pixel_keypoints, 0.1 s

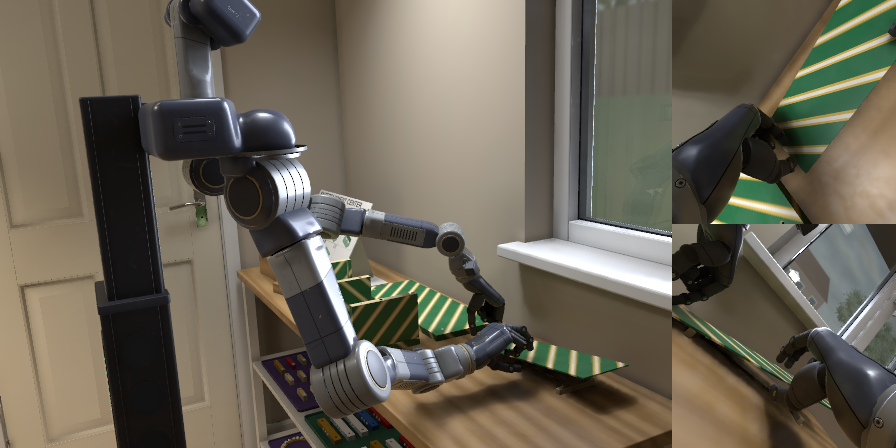R 376 270 1210, 83 46 32, 43 -89 17, 32, tips 15 23 124, 24 70 125, 6 70 125, -10 40 66, -21 39 60. L 346 255 1407, -15 97 18, -99 -14 -9, 9, tips 15 -29 124, 15 -63 125, 6 -44 74, -10 -40 66, -21 -39 59. Base. Camera 1330, -6 -98 -20

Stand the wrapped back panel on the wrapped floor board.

R644659506683709505692678505t500500500i500500500m500500500r500500500l500500500 L654588500637657500651660500t500500500i499496501m500500501r500500500l500500500 B500500500
